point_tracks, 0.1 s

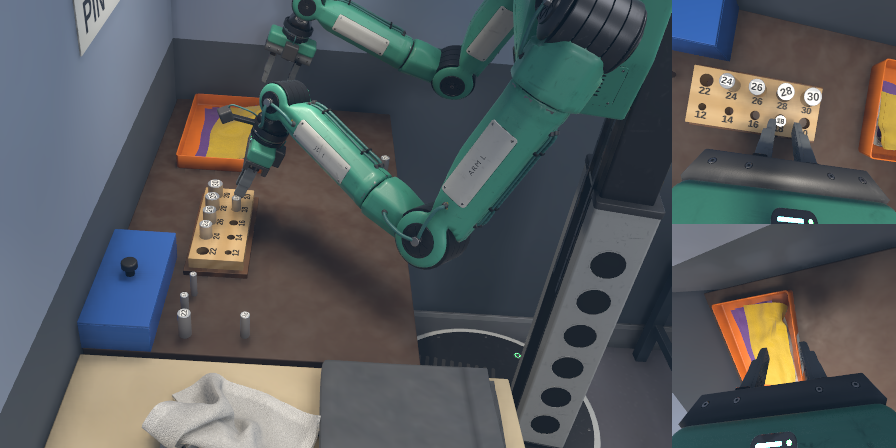R -142 -342 1735, -39 74 55, 92 31 24, 45. L -185 -75 1434, -45 71 54, 0 -61 80, 24. Base. Camera 899, 8 -80 -60
0: (293.6, 35.2, 1.669)
1: (262.6, 74.7, 1.727)
2: (288.3, 84.4, 1.743)
10: (265.0, 137.3, 1.369)
11: (242.1, 178.5, 1.451)
12: (239.8, 191.0, 1.416)
base: (0.000, 0.000, 0.000)

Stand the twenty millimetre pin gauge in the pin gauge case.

0: (293.8, 35.1, 1.669)
1: (262.8, 74.6, 1.727)
2: (288.4, 84.4, 1.743)
10: (280.6, 130.9, 1.380)
11: (257.6, 171.7, 1.464)
12: (254.8, 183.8, 1.429)
